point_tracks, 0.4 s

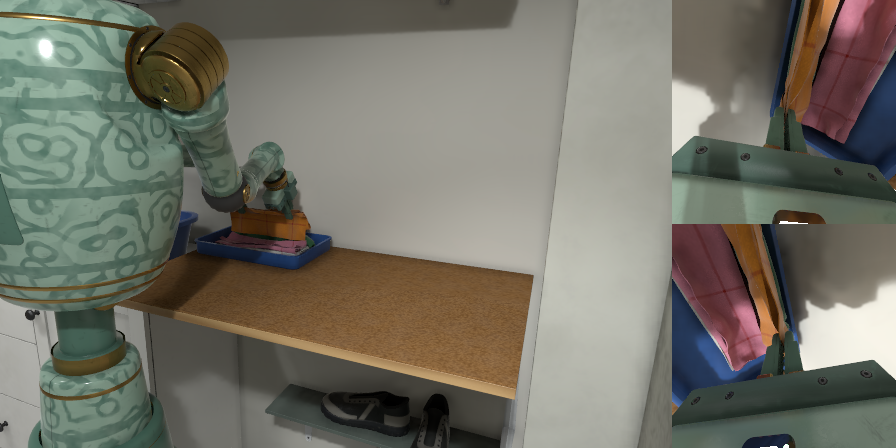R -133 -30 1419, 22 67 71, 36 -73 58, 4. L -283 -48 1485, 23 67 70, -35 73 -58, 4. Base. Camera 440, 1 -97 -25
0: (276.0, 182.6, 1.334)
1: (287.1, 215.8, 1.412)
2: (290.5, 209.7, 1.426)
10: (225.8, 178.1, 1.400)
11: (239.5, 210.1, 1.478)
12: (243.1, 204.5, 1.492)
base: (0.000, 0.000, 0.000)

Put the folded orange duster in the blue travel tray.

0: (274.2, 189.6, 1.330)
1: (285.7, 222.3, 1.409)
2: (289.2, 216.1, 1.423)
10: (224.3, 184.7, 1.397)
11: (238.1, 216.2, 1.475)
12: (241.8, 210.5, 1.489)
